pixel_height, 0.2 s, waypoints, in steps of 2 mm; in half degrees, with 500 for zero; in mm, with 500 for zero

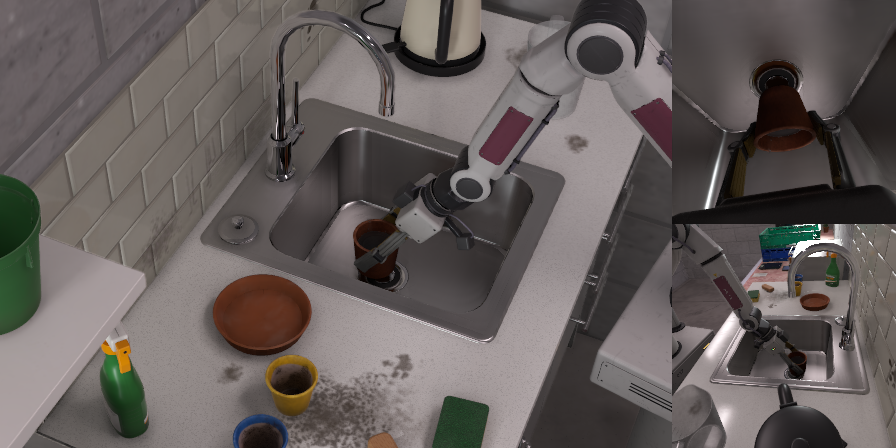R 93 1431 1361, -55 81 19, -33 0 -94, 80. Camera 2241, 1 71 70, 100 -2 0

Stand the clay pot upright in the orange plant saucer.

R372237415499500499492
